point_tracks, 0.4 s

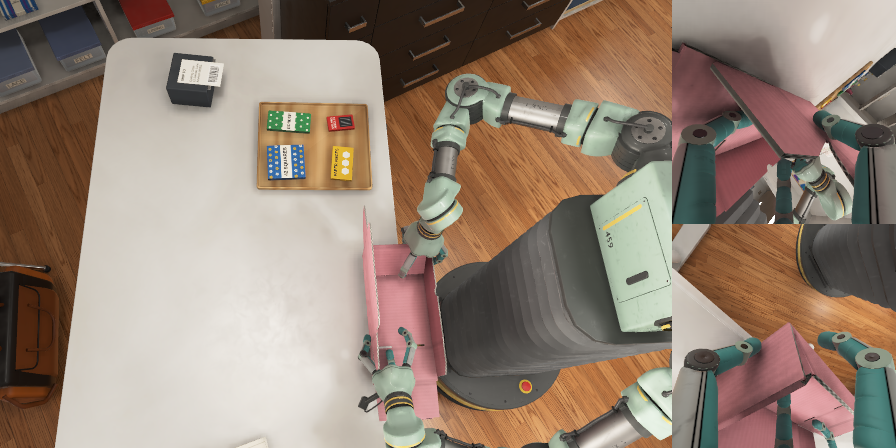R 197 87 1281, -10 50 86, 43 80 -42, 78, tips 0 -38 147, 44 25 147, -45 26 146. L 118 277 1180, -7 -61 79, -95 -19 -23, 75, tips 0 45 146, 39 -23 147, -39 -23 147. Base. Camera 2100, 8 -36 -93
0: (424.8, 234.5, 1.178)
1: (403.3, 241.4, 1.302)
2: (422.4, 273.6, 1.261)
3: (0.000, -0.038, 0.147)
4: (0.044, 0.025, 0.147)
5: (-0.045, 0.026, 0.146)
10: (394.2, 386.3, 1.085)
11: (366.4, 339.1, 1.169)
12: (404.4, 344.5, 1.191)
13: (0.000, 0.045, 0.146)
14: (0.039, -0.023, 0.147)
15: (-0.039, -0.023, 0.147)
base: (0.000, 0.000, 0.000)

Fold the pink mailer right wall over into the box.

0: (426.1, 235.3, 1.187)
1: (402.5, 240.8, 1.308)
2: (427.1, 267.5, 1.282)
3: (0.000, -0.029, 0.147)
4: (0.044, 0.025, 0.146)
10: (393.6, 387.1, 1.096)
11: (362.7, 339.4, 1.176)
12: (407.0, 345.7, 1.203)
13: (0.000, 0.044, 0.146)
14: (0.067, -0.030, 0.145)
15: (-0.040, -0.023, 0.146)
